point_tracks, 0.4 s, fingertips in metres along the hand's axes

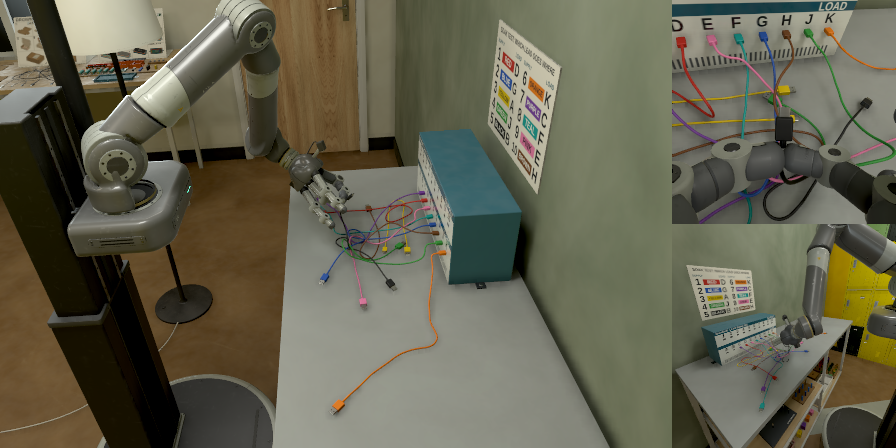R 24 -66 1461, 80 59 2, -31 46 -83, 0, tips 0 -11 159, 30 92 177, 0 8 162, -30 92 177. Base. Camera 893, -5 -83 -55
0: (308.7, 173.2, 1.458)
1: (344.8, 197.6, 1.469)
2: (342.6, 200.7, 1.452)
3 thumb: (0.000, -0.011, 0.159)
4 index: (0.030, 0.092, 0.177)
5 middle: (0.000, 0.008, 0.162)
6 ring: (-0.030, 0.092, 0.177)
base: (0.000, 0.000, 0.000)

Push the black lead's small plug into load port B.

0: (322.9, 157.9, 1.524)
1: (356.7, 181.6, 1.545)
2: (355.4, 184.3, 1.528)
3 thumb: (0.000, -0.002, 0.153)
4 index: (0.030, 0.094, 0.176)
5 middle: (0.000, -0.009, 0.151)
6 ring: (-0.030, 0.093, 0.177)
